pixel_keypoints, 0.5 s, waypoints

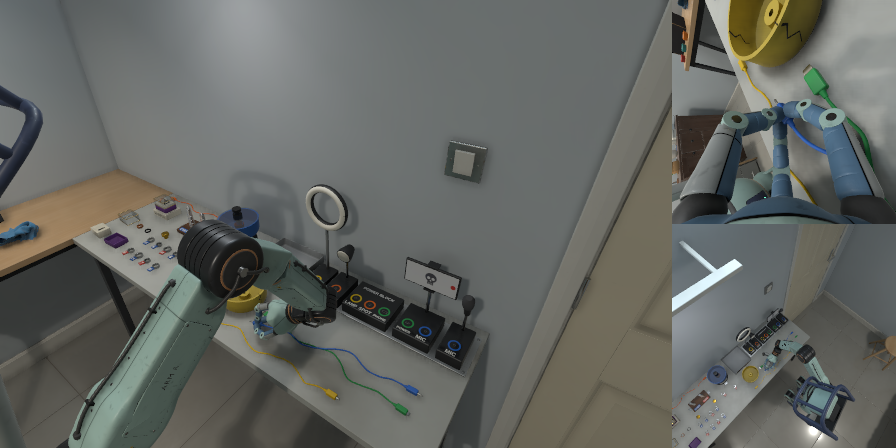R -210 273 1031, -70 34 63, 56 80 20, 4, tips 0 -7 144, 12 1 144, -12 1 145. Base. Camera 818, -1 -84 -54

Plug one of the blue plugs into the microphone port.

R450628492421636493424643491t500507497i480493488m520493487 B500500500
